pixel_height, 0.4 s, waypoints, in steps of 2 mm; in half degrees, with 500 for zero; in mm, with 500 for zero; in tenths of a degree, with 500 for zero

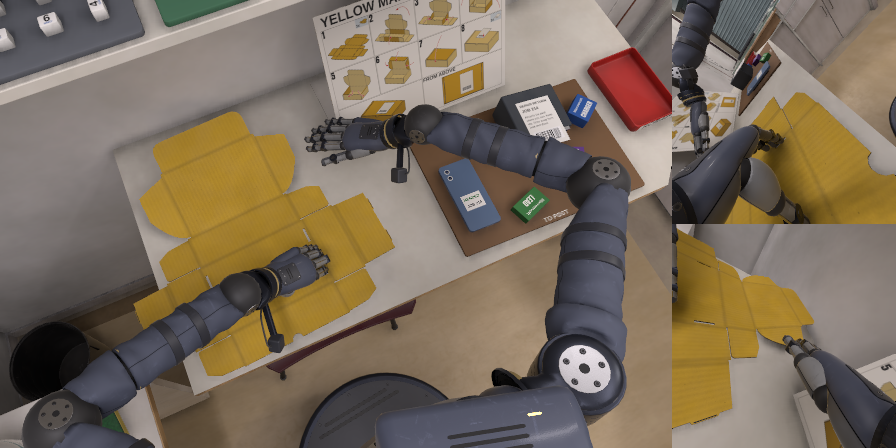R 39 1043 537, -10 99 3, -96 -11 26, 29, tips 56 104 75, 27 143 97, 4 153 102, -18 144 98, -40 123 85. L -74 1071 282, -7 97 21, -89 3 -45, 96, tips 14 15 122, 21 -104 125, 4 -107 125, -13 -107 122, -28 -104 102. Base. Camera 1945, 0 94 35, 100 0 0

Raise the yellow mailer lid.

R338180415506518519501t499500500i500500500m500500500r500500500l500499500 L297282428499500498494t509479505i501513504m500500500 B500500500
